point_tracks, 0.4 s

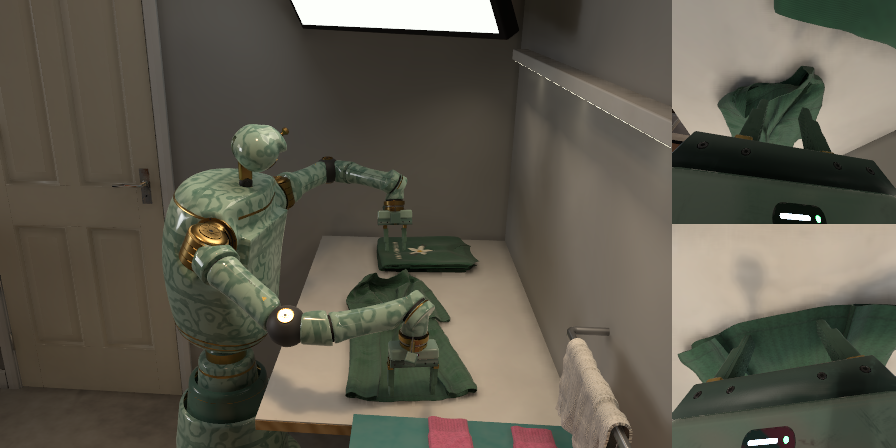R 180 392 1508, 1 94 33, -100 3 -5, 87. L 194 76 2078, 3 100 0, 100 -3 -3, 44. Base. Camera 1708, -1 -94 -33
0: (412.4, 343.6, 1.467)
1: (433.1, 387.1, 1.510)
2: (388.4, 388.9, 1.505)
10: (393.4, 209.6, 2.078)
11: (404.1, 246.0, 2.077)
12: (384.6, 246.5, 2.079)
base: (0.000, 0.000, 0.000)

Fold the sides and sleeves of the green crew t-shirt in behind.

0: (410.1, 329.3, 1.450)
1: (427.4, 368.8, 1.510)
2: (388.7, 375.1, 1.490)
10: (403.3, 213.6, 2.016)
11: (416.7, 250.3, 2.018)
12: (396.9, 251.5, 2.035)
